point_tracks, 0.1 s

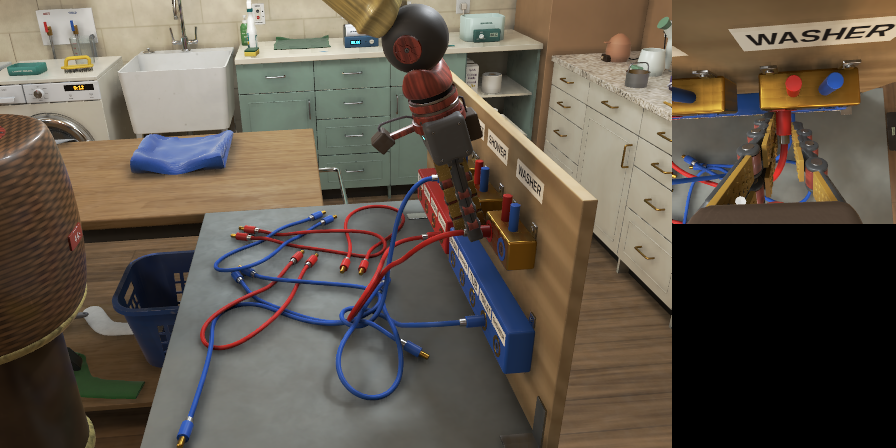R 193 -1 890, 35 82 45, 6 46 -88, 16. Base. Camera 664, -4 -90 -44
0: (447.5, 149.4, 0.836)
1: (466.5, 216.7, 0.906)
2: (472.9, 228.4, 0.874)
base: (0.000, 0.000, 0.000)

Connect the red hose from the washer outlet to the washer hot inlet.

0: (448.6, 143.9, 0.855)
1: (474.4, 217.0, 0.903)
2: (478.2, 221.4, 0.884)
